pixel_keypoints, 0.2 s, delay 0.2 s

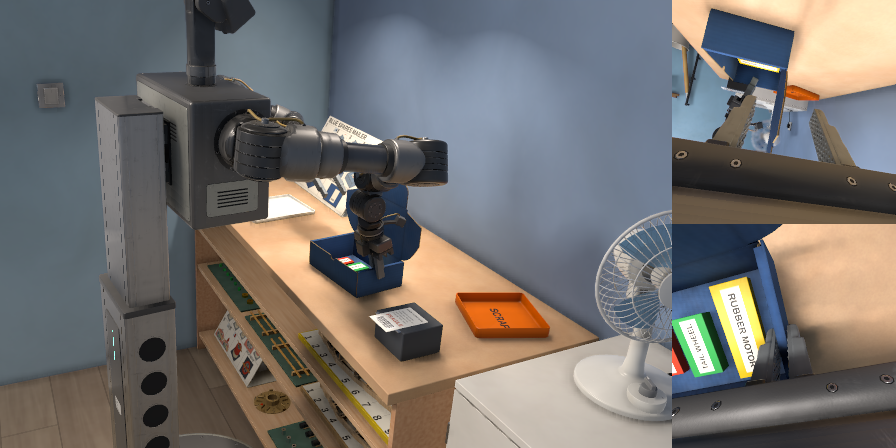R 114 131 1796, 16 86 48, 54 33 -77, 10. L -7 -100 2076, 43 78 -46, 83 -15 53, 60. Base. Camera 1629, 6 -93 -36

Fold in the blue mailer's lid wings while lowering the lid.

R535514500539568498543573501 L496418514525446504505450504 B500500500
